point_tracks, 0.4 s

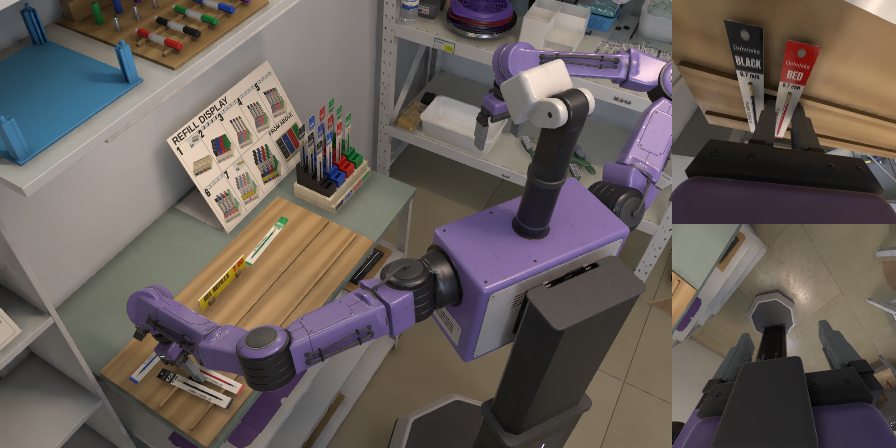R 387 -208 1508, 1 68 73, 90 -32 29, 94. L -296 324 1396, 39 75 53, 44 -66 61, 24. Base. Camera 1265, -1 -68 -73
0: (506.0, 94.4, 1.420)
1: (476.7, 142.9, 1.491)
2: (516.2, 129.4, 1.524)
10: (172.6, 333.6, 1.333)
11: (206.9, 361.3, 1.410)
12: (195.6, 377.3, 1.383)
base: (0.000, 0.000, 0.000)

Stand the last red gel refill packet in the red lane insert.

0: (506.0, 94.4, 1.420)
1: (476.7, 142.9, 1.491)
2: (516.2, 129.3, 1.524)
10: (171.5, 330.6, 1.324)
11: (204.9, 360.2, 1.399)
12: (195.7, 373.0, 1.377)
